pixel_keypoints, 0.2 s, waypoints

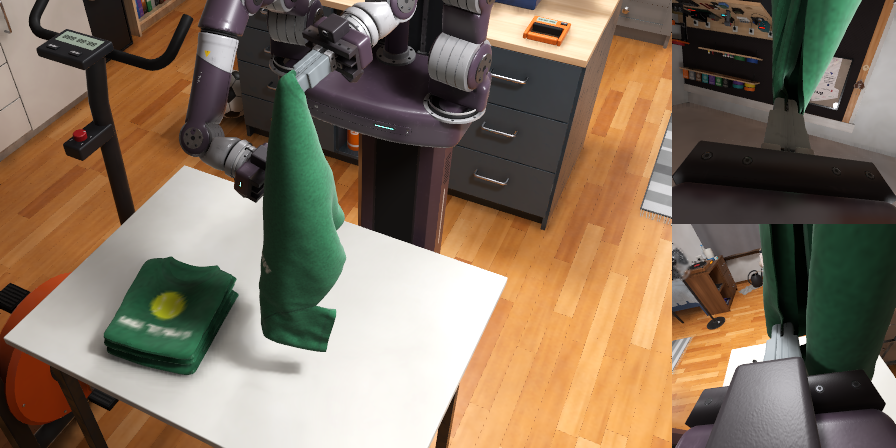R -47 -44 1253, 85 48 -20, -49 61 -62, 2. L -61 -202 1065, -66 66 -36, 73 46 -50, 3. Base. Camera 1984, -1 -72 -69

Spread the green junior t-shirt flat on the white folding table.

R414399490474445489468453491 L511206488461279488452272486 B500500500
